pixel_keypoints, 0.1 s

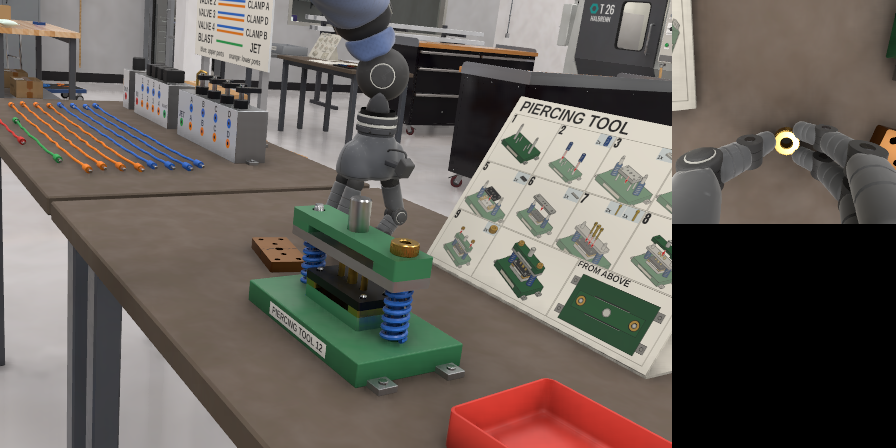R 41 35 1159, -10 96 28, -84 7 -54, 18, tips 0 -21 176, 15 19 177, -15 20 178. Base. Camera 360, 10 -96 -27

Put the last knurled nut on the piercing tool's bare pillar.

R534414498531527495519529502t500506498i500496499m500495499 B500500500
